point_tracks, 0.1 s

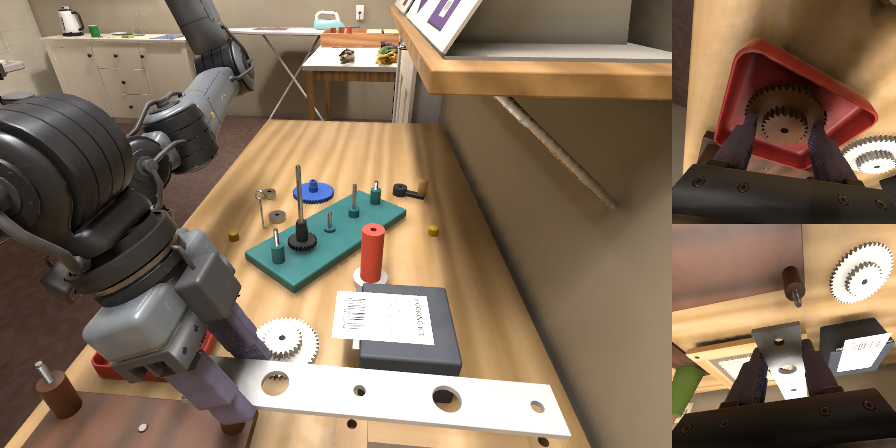R -78 129 308, 42 78 46, 9 -54 83, 42. L -226 134 490, 9 97 23, 97 -14 21, 61. Base. Camera 409, 0 -84 -54
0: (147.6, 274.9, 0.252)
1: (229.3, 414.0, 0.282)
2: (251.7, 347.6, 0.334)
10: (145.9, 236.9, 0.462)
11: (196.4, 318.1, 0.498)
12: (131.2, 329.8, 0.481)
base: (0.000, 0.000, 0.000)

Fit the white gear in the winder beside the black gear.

0: (146.9, 274.2, 0.252)
1: (231.5, 407.2, 0.286)
2: (250.4, 351.6, 0.329)
10: (144.0, 223.6, 0.451)
11: (196.3, 307.1, 0.488)
12: (129.4, 319.6, 0.470)
